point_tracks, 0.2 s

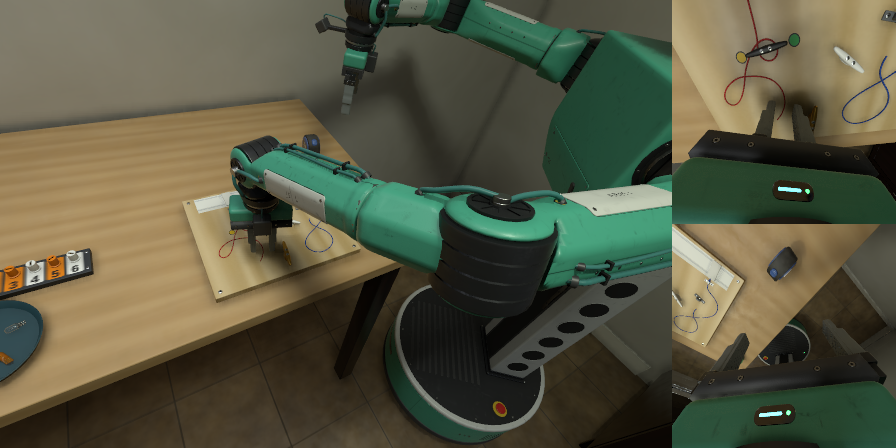R 34 -311 838, -14 69 71, 19 -69 70, 110. L -151 43 697, -13 69 71, 97 -4 22, 26. Camera 584, 14 -69 -71
0: (357.9, 46.0, 0.752)
1: (344.4, 109.3, 0.792)
2: (352.8, 86.6, 0.883)
10: (260.1, 200.9, 0.611)
11: (272.8, 243.2, 0.702)
12: (250.2, 244.4, 0.692)

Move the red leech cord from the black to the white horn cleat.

0: (358.0, 46.0, 0.752)
1: (344.4, 109.3, 0.792)
2: (352.8, 86.6, 0.883)
10: (260.8, 204.8, 0.618)
11: (273.2, 246.1, 0.708)
12: (250.8, 247.4, 0.698)
